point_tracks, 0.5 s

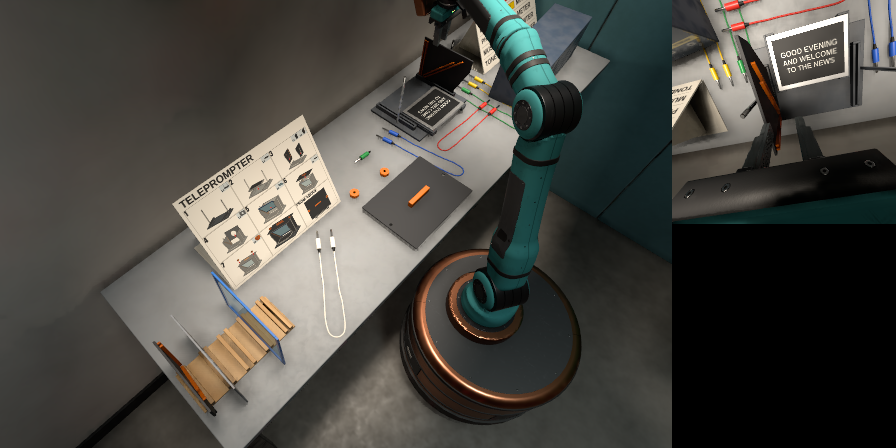R 347 -618 1379, 2 51 86, -69 63 -36, 32. Base. Camera 1058, 0 -54 -84
0: (446.8, 2.8, 1.275)
1: (443.8, 34.1, 1.388)
2: (434.5, 41.3, 1.369)
base: (0.000, 0.000, 0.000)

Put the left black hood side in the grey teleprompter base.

0: (427.8, 16.3, 1.192)
1: (426.4, 48.4, 1.305)
2: (416.3, 56.4, 1.286)
